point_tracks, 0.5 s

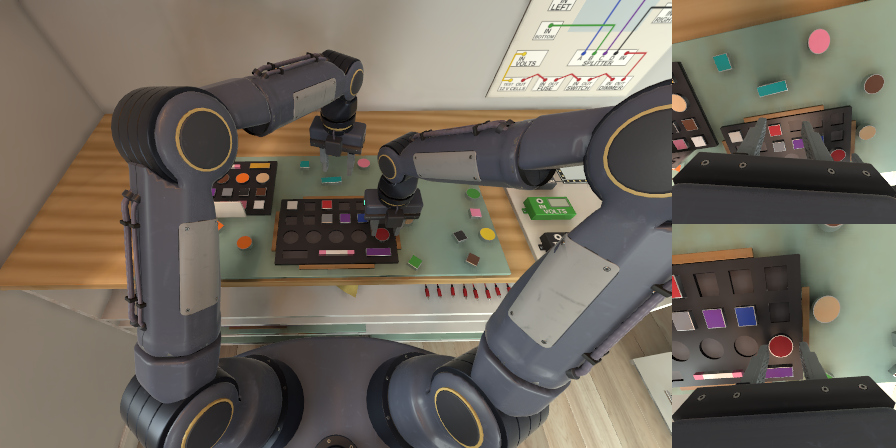R 113 13 668, 0 55 84, 100 -2 2, 41. L 4 -134 691, 0 55 83, 97 21 -14, 48. Base. Head -1 56. Camera 611, 0 -55 -83
0: (393.0, 195.8, 0.568)
1: (370.8, 228.9, 0.668)
2: (397.4, 228.3, 0.668)
10: (337.0, 124.4, 0.591)
11: (350.6, 169.2, 0.687)
12: (322.9, 164.1, 0.696)
base: (0.000, 0.000, 0.000)
head: (-0.014, 0.986)

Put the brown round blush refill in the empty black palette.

0: (451.8, 192.9, 0.559)
1: (422.0, 229.0, 0.656)
2: (446.0, 224.3, 0.663)
10: (382.5, 128.8, 0.612)
11: (389.5, 171.7, 0.707)
12: (362.1, 166.6, 0.716)
